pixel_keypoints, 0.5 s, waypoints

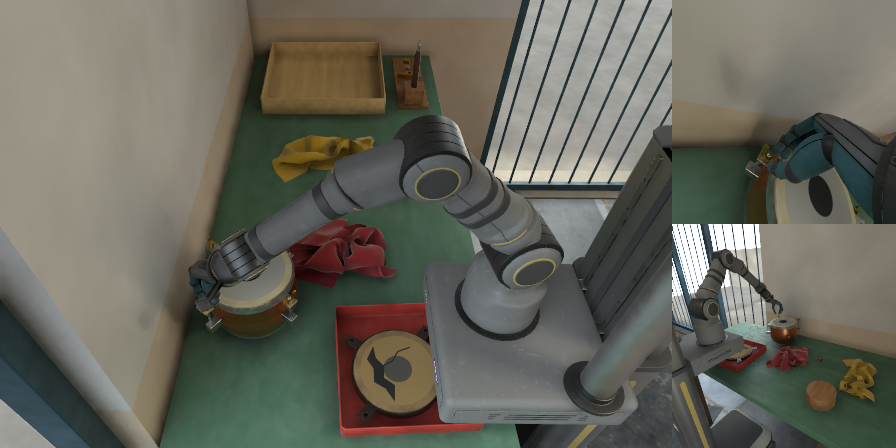R -236 137 925, -7 74 67, -72 -51 48, 13, tips 13 26 105, 18 52 105, 4 52 105. Base. Camera 945, 0 -69 -73

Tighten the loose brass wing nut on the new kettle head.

R367555486389608512371616487t499500500m500500500 B500500500
